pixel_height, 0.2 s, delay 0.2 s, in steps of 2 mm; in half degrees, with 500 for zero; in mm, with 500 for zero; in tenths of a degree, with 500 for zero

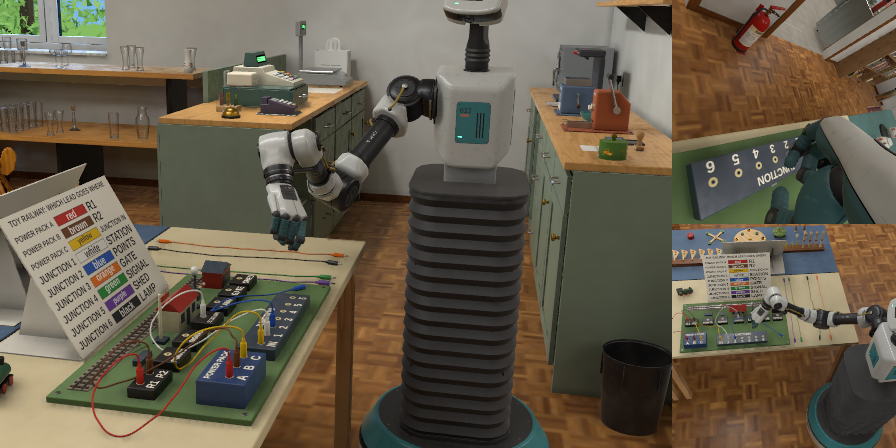R -98 503 1629, -20 98 -7, 51 4 -86, 11, tips 17 29 106, 17 66 107, 6 43 74, -10 40 66, -21 39 60. Base. Camera 1416, 1 26 96, 100 -2 0

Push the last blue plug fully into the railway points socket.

R280244455518497468501t500499500i500500500m500500500r500500500l500500500 B500500500
